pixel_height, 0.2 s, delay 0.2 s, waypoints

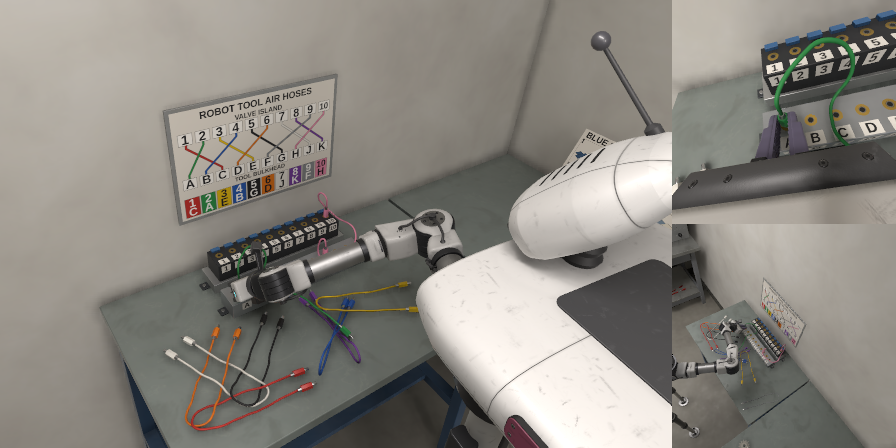R -183 947 1005, -46 62 64, 81 0 58, 12. Base. Camera 1025, 3 60 80, 100 -6 0

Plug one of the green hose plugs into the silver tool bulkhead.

R240285070499500500488 B500500500
